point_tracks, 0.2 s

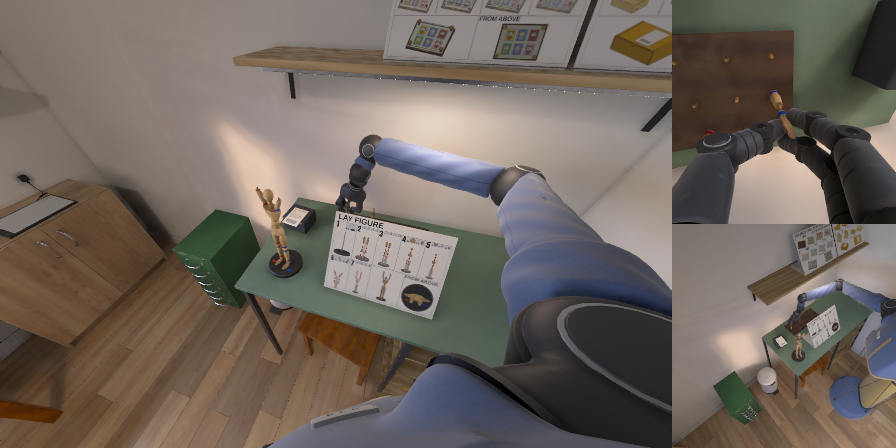R 54 -69 1048, -13 45 88, -89 -45 10, 0, tips 0 -9 175, 15 11 178, -15 3 175. Base. Head -22 44. Camera 779, 0 -72 -69
0: (351.7, 193.8, 0.943)
1: (348.6, 209.3, 1.048)
2: (344.7, 207.4, 1.049)
3: (0.000, -0.009, 0.175)
4: (0.015, 0.011, 0.178)
5: (-0.015, 0.003, 0.175)
base: (0.000, 0.000, 0.000)
head: (-0.387, 0.760)

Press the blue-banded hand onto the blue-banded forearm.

0: (351.6, 194.3, 0.944)
1: (348.5, 209.8, 1.049)
2: (344.7, 207.9, 1.051)
3: (0.000, -0.003, 0.173)
4: (0.015, 0.000, 0.174)
5: (-0.015, 0.002, 0.175)
